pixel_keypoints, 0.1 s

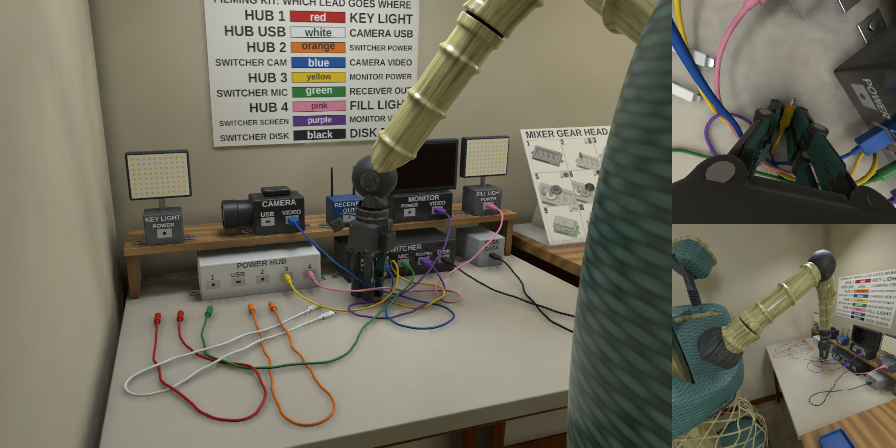R 64 131 1087, -4 95 30, 62 -21 76, 20. Base. Camera 431, -1 -97 -26

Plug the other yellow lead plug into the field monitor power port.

R536513497529599504535594490 B500500500
